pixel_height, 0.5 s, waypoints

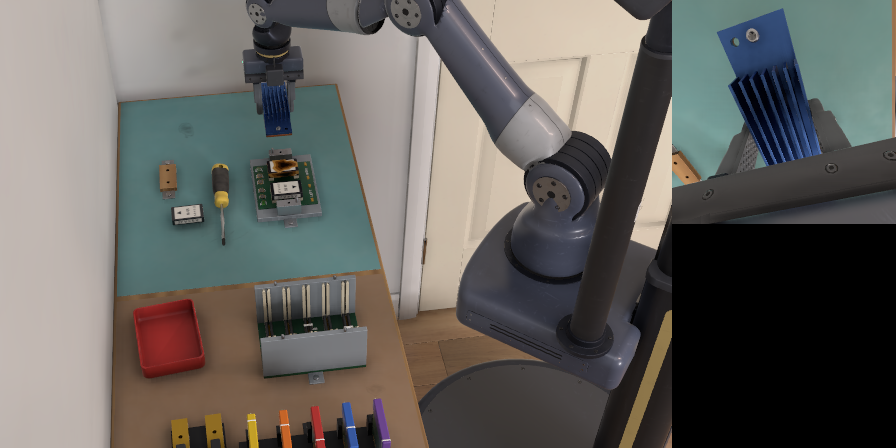R -118 1156 1551, 0 100 -1, 99 0 14, 50. Base. Camera 1245, 0 69 72, 100 0 0

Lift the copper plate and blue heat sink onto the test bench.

R272108031501501501490
